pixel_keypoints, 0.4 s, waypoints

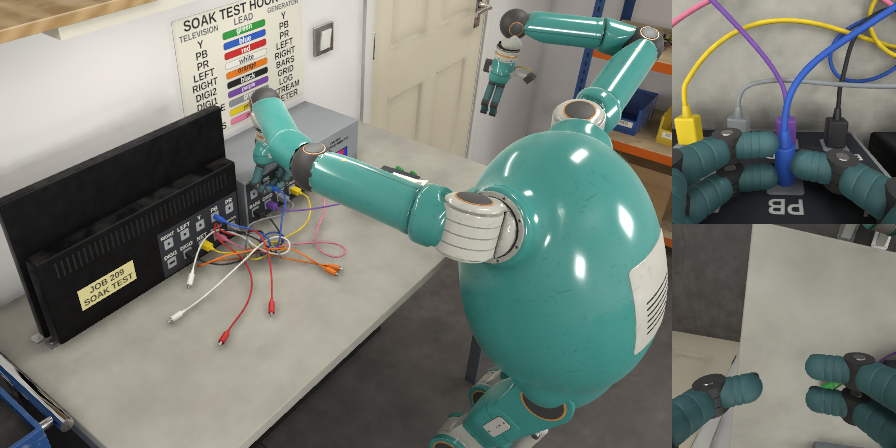R 407 -298 1706, -10 78 61, -42 53 -74, 26, tips 0 -22 130, 12 21 131, -12 21 130. L -157 -83 1603, 1 81 58, -66 44 -61, 6, tips 0 12 128, 12 -11 130, -12 -10 130. Base. Camera 1785, 1 -82 -57

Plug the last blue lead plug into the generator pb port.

R663267502654324504648336500t500500500i500500500m500500500 L433384500433450501439445499t500494497i500506497m500505498 B500500500
